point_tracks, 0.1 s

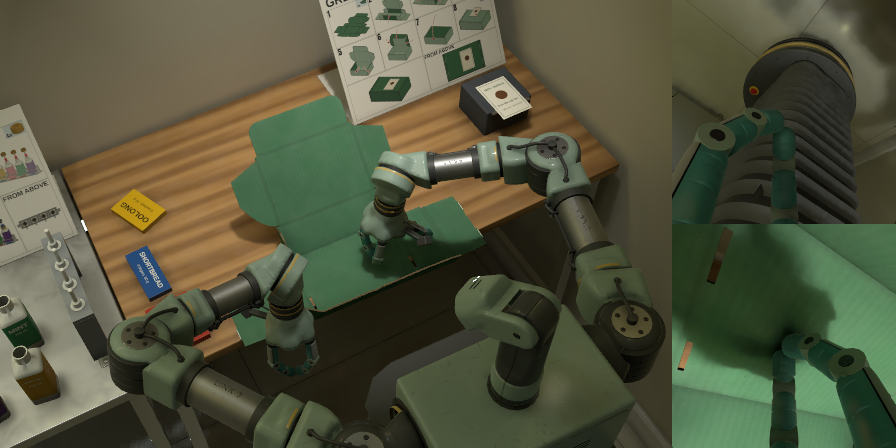R 83 62 1754, -12 64 76, -90 25 -35, 73, tips 0 -117 122, 6 4 148, -7 4 148. L -75 264 1583, 6 78 63, -7 -62 78, 73, tips 0 116 123, 8 -4 147, -8 -4 146. Base. Camera 2262, -4 -60 -80
0: (385.2, 215.1, 1.664)
1: (395.6, 247.4, 1.771)
2: (355.5, 259.4, 1.738)
3: (0.000, -0.117, 0.122)
4: (0.006, 0.004, 0.148)
5: (-0.007, 0.004, 0.148)
10: (287.8, 320.0, 1.508)
11: (293.2, 347.4, 1.620)
12: (295.0, 385.4, 1.547)
13: (0.000, 0.116, 0.123)
14: (0.008, -0.004, 0.147)
15: (-0.008, -0.004, 0.146)
base: (0.000, 0.000, 0.000)

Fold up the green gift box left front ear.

0: (385.0, 218.7, 1.672)
1: (396.2, 250.5, 1.779)
2: (355.4, 262.9, 1.746)
4: (0.005, 0.009, 0.149)
5: (-0.006, 0.006, 0.148)
10: (287.1, 300.0, 1.523)
11: (293.7, 329.6, 1.633)
12: (286.3, 365.9, 1.560)
13: (0.000, 0.117, 0.122)
14: (0.007, -0.004, 0.147)
15: (-0.007, -0.004, 0.147)
